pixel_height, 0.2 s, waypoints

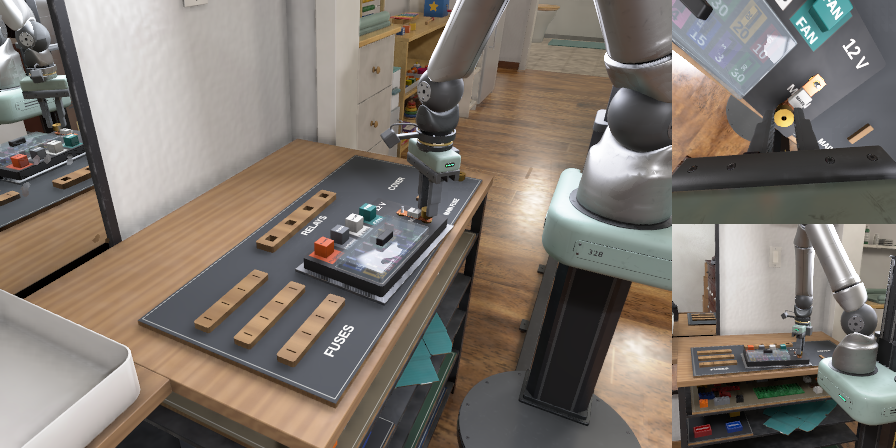R 176 449 862, 0 100 0, -34 0 94, 22. Base. Camera 521, 0 49 87, 100 0 0

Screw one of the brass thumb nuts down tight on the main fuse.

R426206070500553500478 B500500500
